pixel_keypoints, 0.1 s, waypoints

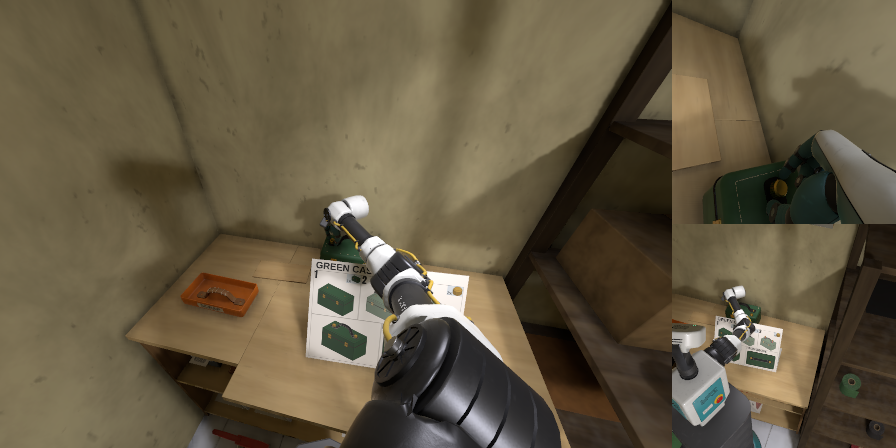R -14 60 956, 0 80 60, -57 -50 66, 15, tips 14 26 124, 15 68 125, 6 43 74, -10 40 66, -22 39 60. Base. Head -54 37. Camera 1568, 0 -80 -60

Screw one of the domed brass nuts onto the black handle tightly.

R495483500497525504494519496t500506500i500494500m500500500r500501499l500499499 B500500500 E502500
